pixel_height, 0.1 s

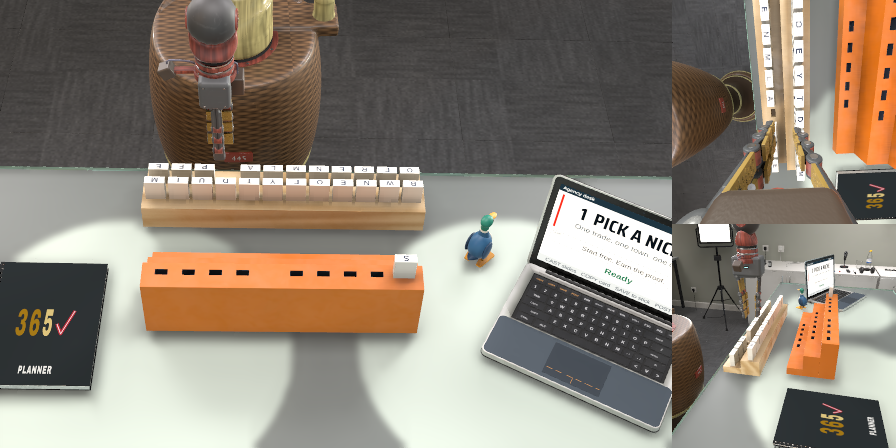R -142 1431 1366, 1 100 -1, 2 -1 -100, 28. Camera 1590, 3 77 64, 100 -4 0

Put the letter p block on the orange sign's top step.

R206140142501500501500
